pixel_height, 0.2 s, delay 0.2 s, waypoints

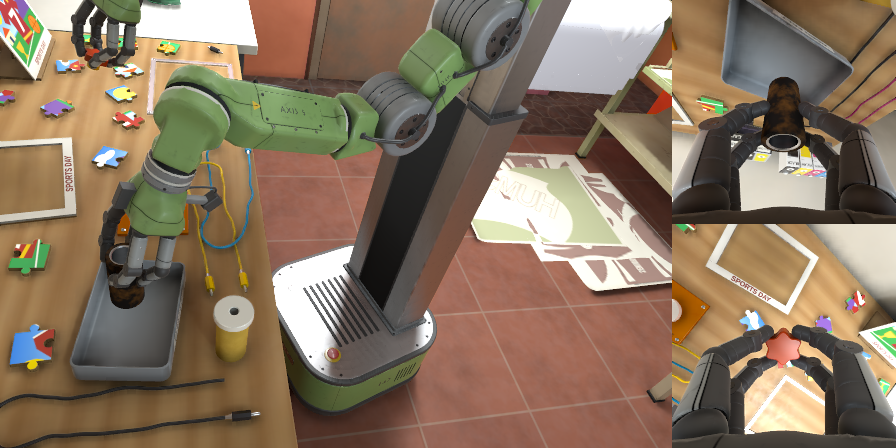R -349 512 893, -35 93 -15, -77 -19 61, 19, tips 19 -18 145, 18 16 145, -18 15 144, -18 -16 145. L -182 569 461, -34 92 -20, 51 0 -86, 29, tips 18 22 146, 18 -23 146, -18 -22 145, -18 20 145. Base. Camera 706, 13 68 72, 98 -18 0

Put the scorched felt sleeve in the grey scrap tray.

R096055194500500500485t499512495i500482492m500484493r500517492 L127271123500501500486t500483493i501523491m500520493r500482493 B500499500
